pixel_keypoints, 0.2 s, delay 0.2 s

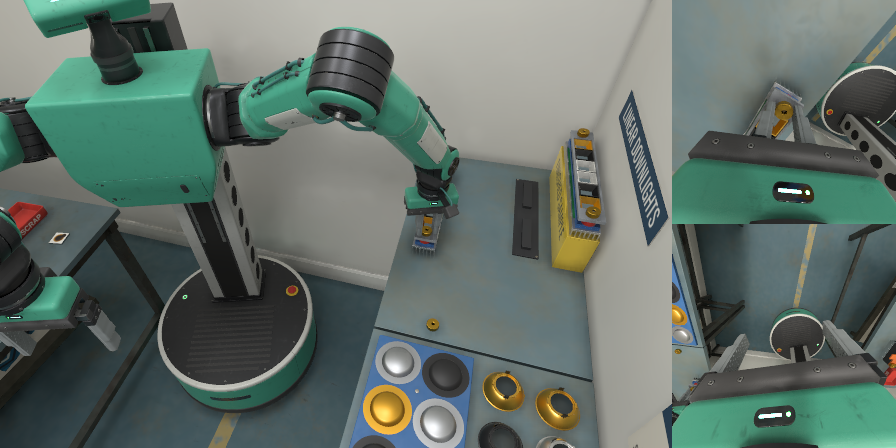R -369 164 592, 6 69 72, -100 6 2, 110. L 218 12 1029, 6 69 72, -100 9 -1, 26. Base. Camera 1633, -6 -69 -72

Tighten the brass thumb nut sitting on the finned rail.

R183601500280671500188679500 L594450499577504503602506495 B500500500
